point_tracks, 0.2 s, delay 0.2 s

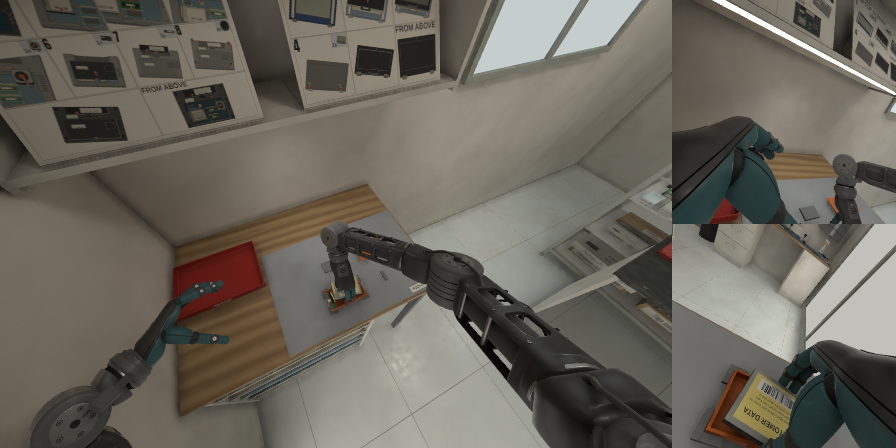R 36 228 808, -1 61 80, 25 77 -58, 64, tips 16 6 125, 24 85 125, 6 85 125, -10 43 56. L -248 186 477, 76 4 65, 35 82 -46, 96, tips 15 12 123, 21 -106 124, 4 -106 125, -13 -107 122. Base. Camera 833, 0 -60 -80
0: (346.8, 272.0, 0.712)
1: (341.9, 275.7, 0.832)
2: (348.3, 297.5, 0.783)
3: (0.016, 0.006, 0.125)
4: (0.024, 0.085, 0.125)
5: (0.006, 0.085, 0.125)
6: (-0.010, 0.043, 0.056)
10: (144.9, 324.3, 0.400)
11: (221.7, 339.0, 0.451)
12: (215.9, 284.5, 0.504)
13: (0.015, 0.012, 0.123)
14: (0.021, -0.106, 0.124)
15: (0.004, -0.106, 0.125)
16: (-0.013, -0.107, 0.122)
base: (0.000, 0.000, 0.000)

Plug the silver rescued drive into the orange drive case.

0: (347.8, 275.2, 0.717)
1: (341.9, 280.9, 0.831)
2: (350.3, 297.7, 0.793)
3: (0.018, 0.045, 0.118)
4: (0.022, 0.065, 0.123)
5: (0.006, 0.065, 0.121)
6: (-0.010, 0.042, 0.056)
10: (144.9, 324.2, 0.400)
11: (221.7, 338.9, 0.451)
12: (215.9, 284.5, 0.504)
